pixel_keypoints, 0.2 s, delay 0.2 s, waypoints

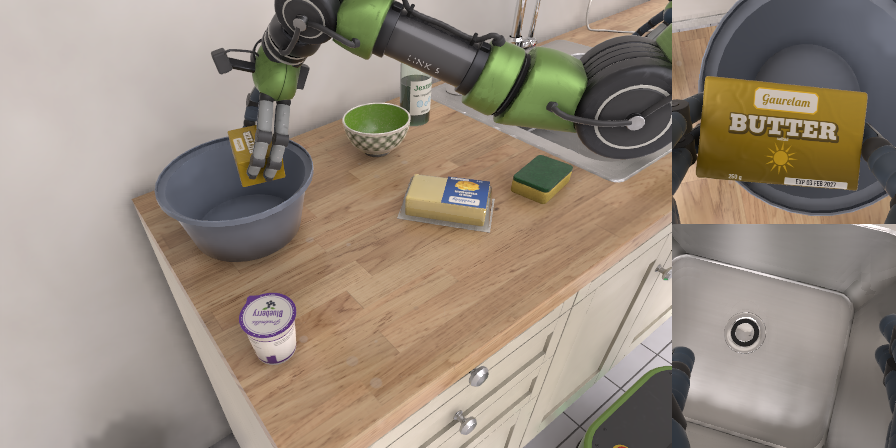R 666 -390 1053, -38 43 82, 58 -58 57, 126, tips 0 -75 146, 12 74 147, -12 74 147. L -117 -107 673, -33 81 49, -32 -58 75, 94, tips 0 55 146, 12 -56 147, -12 -56 147. Camera 500, -7 -77 -64

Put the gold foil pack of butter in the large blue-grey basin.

R845175501787259500800223500 L426326591403407574411457599t500473499i500524500m500523500
